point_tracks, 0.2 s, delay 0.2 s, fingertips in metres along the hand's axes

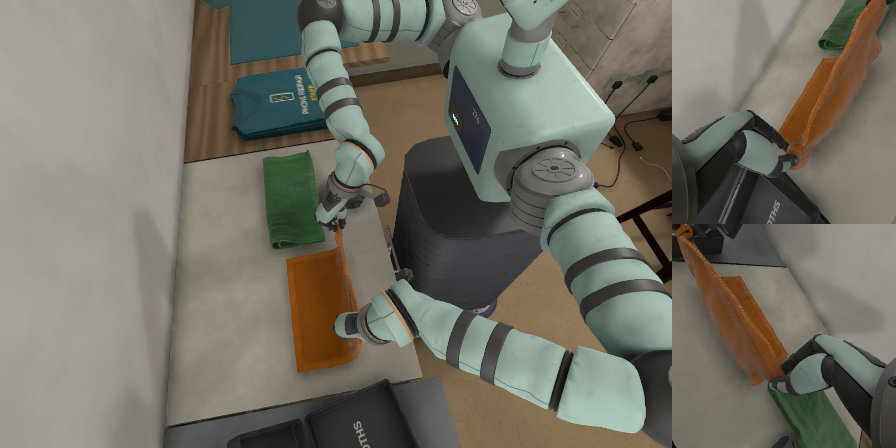R 4 6 791, 24 42 87, -88 48 1, 0, tips 14 31 106, 16 43 106, 6 38 53. L 44 207 672, 25 51 82, 96 -5 -27, 0, tips 13 -32 104, 14 -46 104, 6 -38 52. Base. Camera 1648, -5 -51 -86
0: (322.2, 200.0, 0.686)
1: (340.6, 223.7, 0.791)
2: (332.7, 228.0, 0.791)
3 thumb: (0.014, 0.031, 0.106)
4 index: (0.016, 0.043, 0.106)
5 middle: (0.006, 0.038, 0.053)
10: (343.4, 313.2, 0.574)
11: (363.4, 332.9, 0.669)
12: (353.1, 332.5, 0.675)
13 thumb: (0.013, -0.032, 0.104)
14 index: (0.014, -0.046, 0.104)
15 middle: (0.006, -0.038, 0.052)
base: (0.000, 0.000, 0.000)

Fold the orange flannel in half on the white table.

0: (315.4, 204.7, 0.700)
1: (331.0, 229.7, 0.805)
2: (322.9, 233.4, 0.804)
3 thumb: (0.014, 0.050, 0.098)
4 index: (0.017, 0.026, 0.098)
10: (339.2, 319.8, 0.584)
11: (354.9, 337.6, 0.683)
12: (344.6, 337.3, 0.686)
13 thumb: (0.014, -0.042, 0.099)
14 index: (0.016, -0.037, 0.100)
15 middle: (0.006, -0.037, 0.053)
